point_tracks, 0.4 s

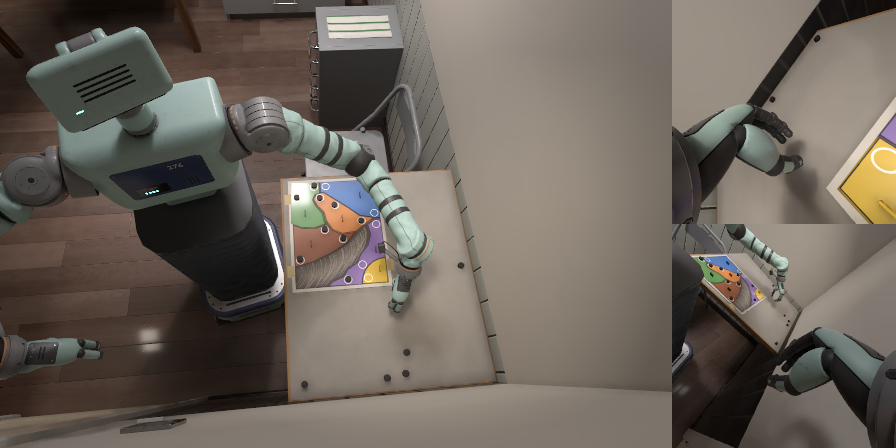R -469 239 721, -4 36 93, 100 -2 5, 15, tips 13 25 105, 18 53 105, 3 54 105. L 163 206 1085, -6 38 92, 13 -91 38, 28, tips 12 -19 104, 20 -59 105, 6 -60 105. Base. Camera 1137, 4 -36 -93
0: (42.4, 346.1, 0.610)
1: (75.6, 350.6, 0.720)
2: (95.0, 349.8, 0.722)
3: (0.013, 0.025, 0.105)
4: (0.018, 0.053, 0.105)
5: (0.003, 0.054, 0.105)
10: (401.8, 286.2, 0.974)
11: (393.2, 287.6, 1.094)
12: (392.0, 304.2, 1.076)
13: (0.012, -0.019, 0.104)
14: (0.020, -0.059, 0.105)
15: (0.006, -0.060, 0.105)
base: (0.000, 0.000, 0.000)

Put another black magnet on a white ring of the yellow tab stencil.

0: (42.5, 346.3, 0.610)
1: (75.8, 350.7, 0.721)
2: (95.1, 350.0, 0.722)
3: (0.013, 0.026, 0.104)
10: (416.2, 329.0, 0.941)
11: (404.3, 325.6, 1.060)
12: (407.7, 343.6, 1.042)
13: (0.013, -0.019, 0.104)
